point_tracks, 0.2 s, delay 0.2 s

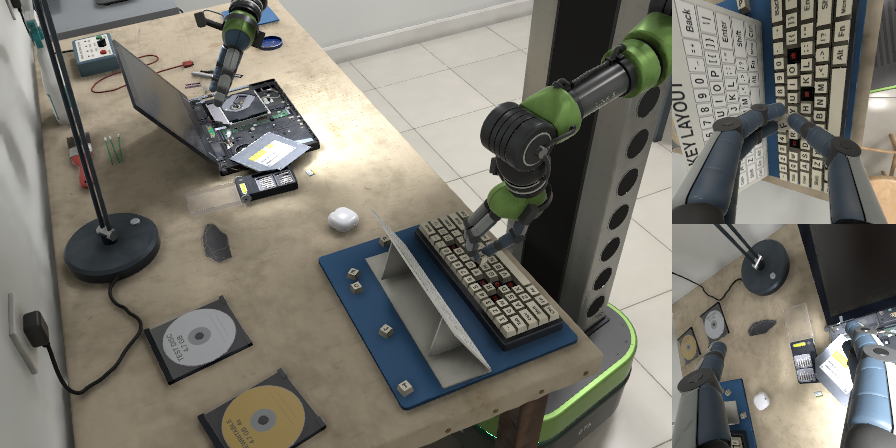R -219 -248 1253, -35 90 26, -16 -33 93, 126, tips 0 -75 146, 12 74 147, -12 74 147. L 234 40 1065, -33 67 66, 92 9 37, 6, tips 0 13 145, 12 -7 146, -12 -13 147. Base. Camera 824, -7 -76 -64
0: (238.7, 29.3, 1.222)
1: (218.4, 97.5, 1.185)
2: (218.9, 85.8, 1.321)
3: (0.000, -0.075, 0.146)
4: (0.012, 0.074, 0.147)
5: (-0.012, 0.074, 0.147)
10: (519.7, 195.2, 0.985)
11: (487.7, 248.3, 1.069)
12: (474.2, 247.1, 1.060)
13: (0.000, 0.013, 0.145)
14: (0.012, -0.007, 0.146)
15: (-0.012, -0.013, 0.147)
base: (0.000, 0.000, 0.000)

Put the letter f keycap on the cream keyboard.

0: (238.8, 29.3, 1.222)
1: (218.4, 97.5, 1.185)
2: (218.9, 85.8, 1.321)
10: (521.3, 209.9, 0.961)
11: (505.4, 259.7, 1.054)
12: (491.5, 259.4, 1.052)
13: (0.000, 0.012, 0.145)
15: (-0.012, -0.011, 0.146)
